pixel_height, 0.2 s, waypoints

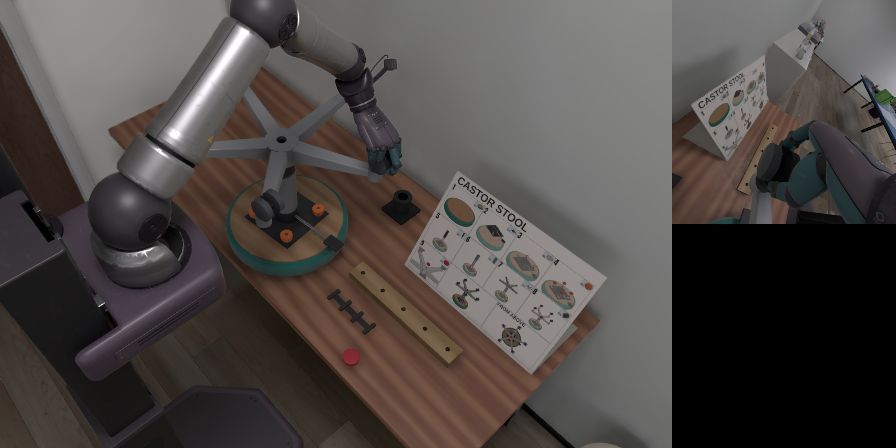R 111 914 937, 0 100 3, 63 2 -77, 39, tips 15 17 124, 24 64 126, 6 78 125, -10 42 56, -22 42 51. Base. Camera 1307, 1 77 64, 100 -1 0

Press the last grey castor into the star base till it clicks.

R379153409498500497485t503536489i497480493m500482495r500500500l500500500 B500500500
